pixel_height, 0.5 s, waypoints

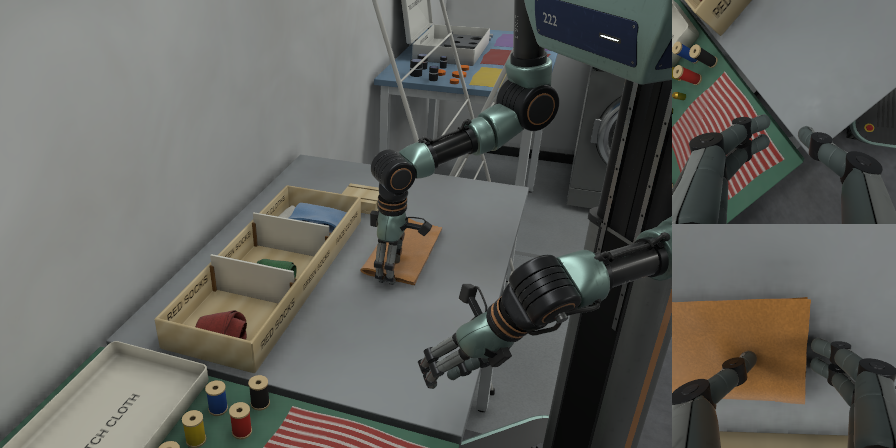R 111 781 1176, 2 100 6, -35 6 -93, 56, tips 0 -37 145, 12 36 146, -12 36 147. L 156 695 752, -46 85 26, 84 33 42, 29, tips 0 24 145, 12 -22 147, -12 -23 147. Base. Camera 800, -1 50 87, 100 1 0

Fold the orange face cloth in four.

R391265019502500499482t500512499i500490499m500490499 L442372105500500500501t500499500i500501500m500500500 B500500500
